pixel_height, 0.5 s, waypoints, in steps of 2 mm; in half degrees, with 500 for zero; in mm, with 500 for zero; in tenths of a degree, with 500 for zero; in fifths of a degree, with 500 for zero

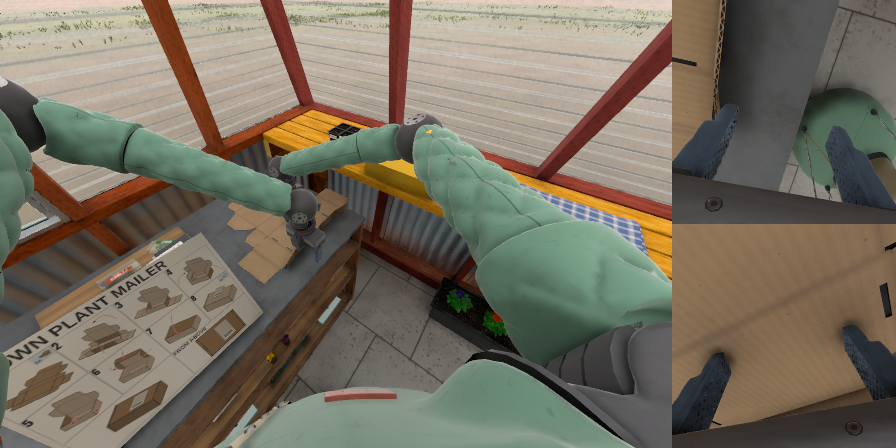R -156 672 660, 23 93 -29, 78 0 63, 90. L -88 597 423, 1 100 3, 81 1 -58, 70. Base. Head -13 47. Camera 1489, 0 74 68, 100 0 0

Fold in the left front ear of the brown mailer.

R298217403500500500501 L294258427497500501500 B500500500
